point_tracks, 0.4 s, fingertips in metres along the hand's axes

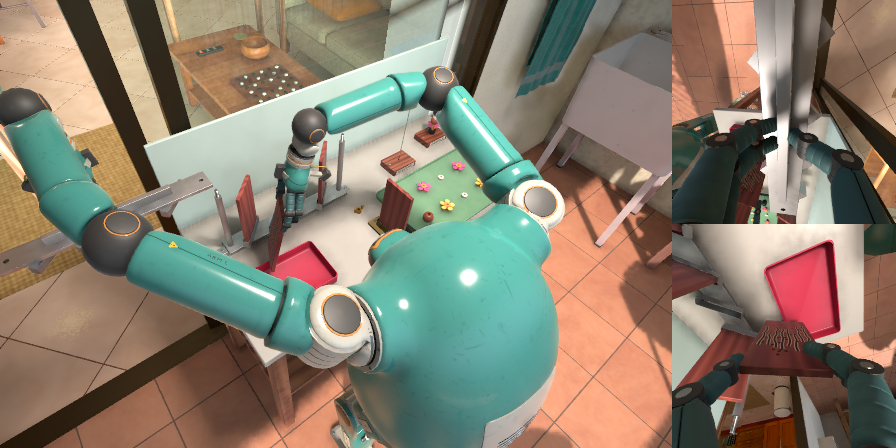R -125 -35 942, -31 69 65, 31 72 -62, 76, tips 0 -51 145, 12 28 145, -12 55 146. L -471 -30 803, 13 64 75, -57 -57 59, 6, tips 0 11 145, 12 -12 146, -12 -12 147. Base. Camera 1746, 5 -64 -77
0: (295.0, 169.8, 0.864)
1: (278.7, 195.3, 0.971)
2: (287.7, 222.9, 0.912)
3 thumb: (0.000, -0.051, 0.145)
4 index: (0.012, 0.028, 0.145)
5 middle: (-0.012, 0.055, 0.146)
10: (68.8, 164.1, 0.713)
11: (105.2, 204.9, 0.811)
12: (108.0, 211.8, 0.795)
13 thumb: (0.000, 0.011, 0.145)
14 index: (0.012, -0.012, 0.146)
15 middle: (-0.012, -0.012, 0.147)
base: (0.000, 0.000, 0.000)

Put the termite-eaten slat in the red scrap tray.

0: (307.9, 181.2, 0.879)
1: (280.5, 209.4, 0.963)
2: (295.8, 232.5, 0.918)
3 thumb: (0.000, -0.033, 0.145)
4 index: (0.012, 0.029, 0.145)
5 middle: (-0.012, 0.029, 0.146)
10: (69.0, 163.7, 0.712)
11: (105.7, 205.3, 0.808)
12: (107.9, 210.7, 0.796)
13 thumb: (0.000, -0.020, 0.126)
14 index: (0.012, 0.012, 0.133)
15 middle: (-0.012, 0.018, 0.130)
